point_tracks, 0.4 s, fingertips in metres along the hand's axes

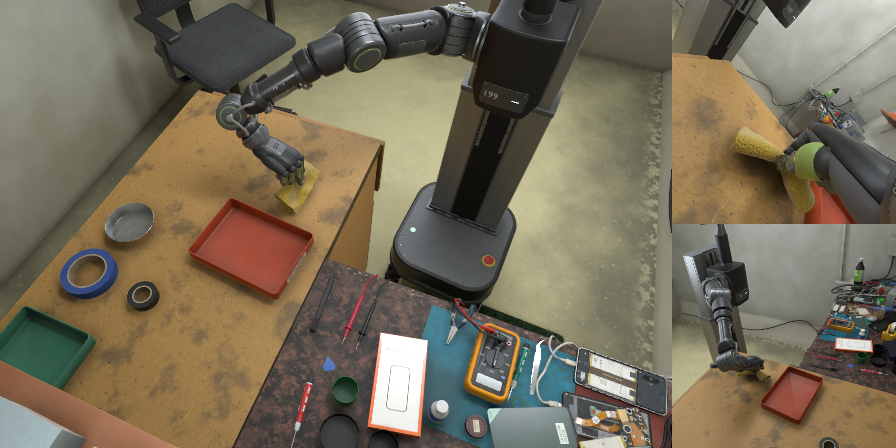R -106 -108 1129, 6 66 75, 93 23 -27, 0, tips 17 55 109, 18 70 113, 6 52 64, -12 47 56, -25 45 51. Camera 924, 0 -56 -83
0: (284.2, 138.7, 1.040)
1: (287.2, 177.4, 1.132)
2: (294.8, 179.1, 1.127)
3 thumb: (0.017, 0.055, 0.109)
4 index: (0.018, 0.070, 0.113)
5 middle: (0.006, 0.052, 0.064)
6 ring: (-0.012, 0.047, 0.056)
7 little: (-0.025, 0.045, 0.051)

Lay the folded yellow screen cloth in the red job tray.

0: (278.7, 127.7, 1.018)
1: (288.9, 170.0, 1.106)
2: (296.2, 171.2, 1.097)
3 thumb: (0.019, 0.066, 0.104)
4 index: (0.020, 0.055, 0.110)
5 middle: (0.006, 0.051, 0.061)
6 ring: (-0.012, 0.047, 0.055)
7 little: (-0.026, 0.046, 0.051)
